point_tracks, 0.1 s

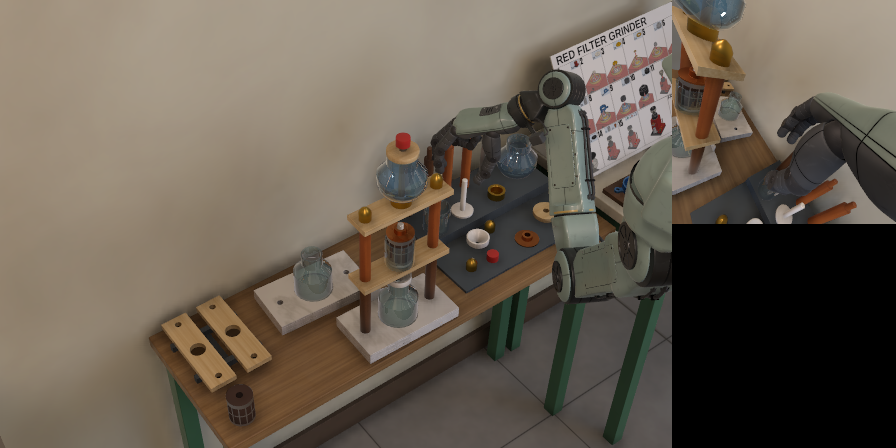R 247 -108 1941, -21 75 63, -93 -35 11, 58, tips 19 18 149, 31 94 150, 8 94 150, -13 48 79. Base. Camera 1509, -2 -73 -68
0: (477.6, 119.7, 1.866)
1: (477.8, 175.7, 1.937)
2: (440.9, 162.1, 1.945)
3: (0.019, 0.018, 0.149)
4: (0.031, 0.094, 0.150)
5: (0.008, 0.094, 0.150)
6: (-0.013, 0.048, 0.079)
base: (0.000, 0.000, 0.000)

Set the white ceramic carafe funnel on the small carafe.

0: (478.4, 131.8, 1.898)
1: (482.8, 184.5, 1.973)
2: (445.0, 176.0, 1.976)
3: (0.019, 0.017, 0.148)
6: (-0.014, 0.048, 0.079)
